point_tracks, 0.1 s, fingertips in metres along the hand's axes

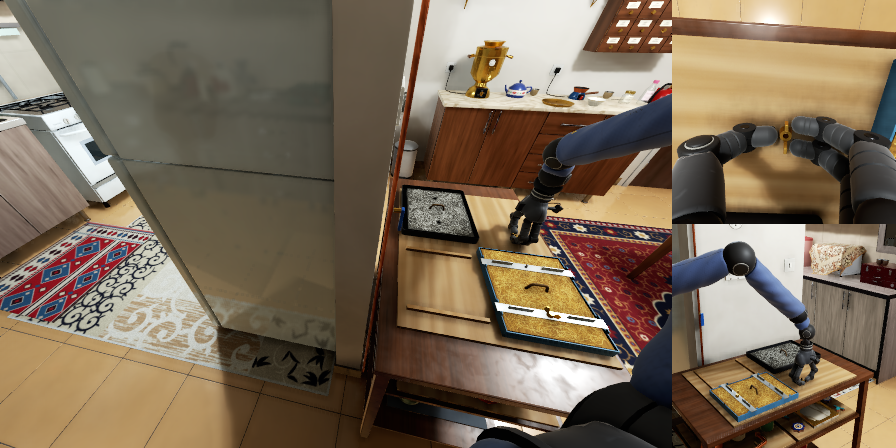R 678 50 933, 0 77 64, -21 62 -75, 15, tips 0 -19 158, 15 18 160, -15 18 160. Base. Camera 655, -1 -77 -64
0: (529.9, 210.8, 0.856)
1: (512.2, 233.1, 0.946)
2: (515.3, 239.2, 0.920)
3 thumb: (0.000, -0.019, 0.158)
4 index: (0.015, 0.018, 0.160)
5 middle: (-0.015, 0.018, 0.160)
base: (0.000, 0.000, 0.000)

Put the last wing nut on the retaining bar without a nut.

0: (529.8, 211.3, 0.857)
1: (512.5, 234.3, 0.944)
2: (514.9, 239.0, 0.924)
3 thumb: (0.000, -0.016, 0.158)
4 index: (0.015, 0.013, 0.160)
5 middle: (-0.015, 0.013, 0.160)
